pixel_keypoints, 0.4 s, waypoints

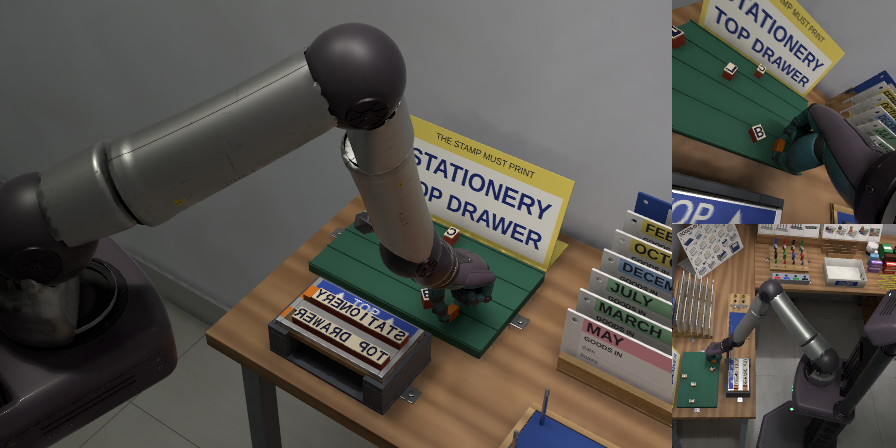R 166 119 1448, 3 74 67, 70 -49 52, 9, tips 15 30 125, 15 64 126, 6 44 74, -10 40 65, -22 39 60. Base. Camera 1087, -3 -74 -67

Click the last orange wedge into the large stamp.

R609497477600597480610586477t502518494i503484494m500500495r500500495l501500497 B500500500
